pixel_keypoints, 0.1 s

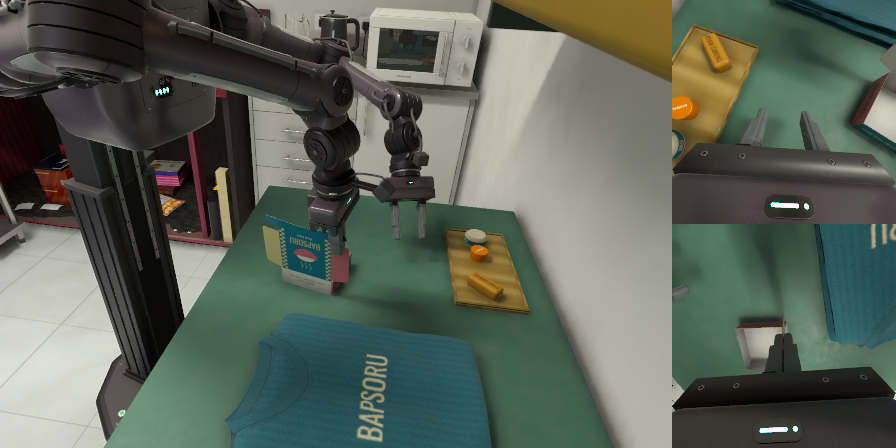R 3 41 750, 5 78 62, -37 59 -72, 0. L 160 20 905, 6 99 -9, -99 4 -13, 43. Base. Camera 568, 4 -84 -53

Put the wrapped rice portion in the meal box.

R498450500503527500499538500 L583425525579508521607501533 B500500500
